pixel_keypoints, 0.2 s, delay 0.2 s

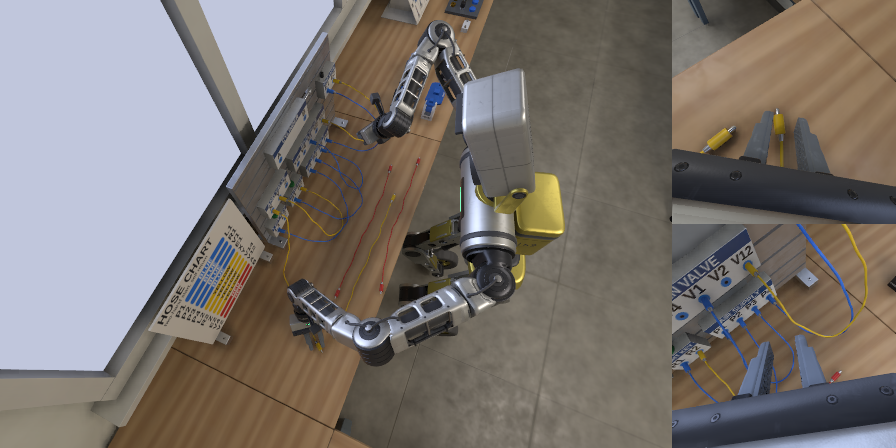R 93 -301 1112, -35 -13 93, 78 -59 21, 27. L -61 378 1065, 20 88 44, -97 24 -4, 26. Base. Camera 1155, -6 -41 -91

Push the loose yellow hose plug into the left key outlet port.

R544355500 L470637517474682516488674517 B500500500
